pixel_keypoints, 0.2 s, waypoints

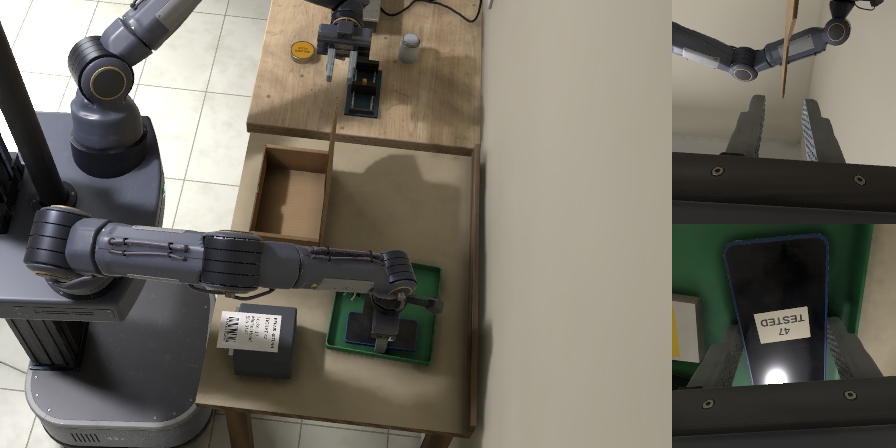R 92 210 1670, -5 54 84, -13 83 -54, 68. L 8 -301 1707, -10 83 -54, 99 11 -1, 30. Base. Camera 1530, 5 -54 -84

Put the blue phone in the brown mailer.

R553603484548620483545673486 L508215500 B501500500
